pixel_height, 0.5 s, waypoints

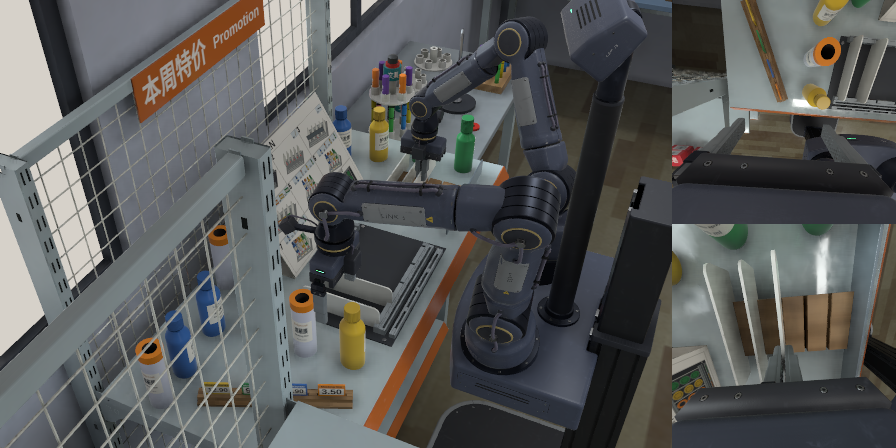R 206 1200 1660, 0 100 0, 91 0 -42, 3. L -20 987 995, 0 100 0, 43 0 90, 110. Base. Camera 1278, -1 64 77, 100 2 0

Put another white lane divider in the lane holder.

R420162166500455500497 L335294291500500500500 B500500500
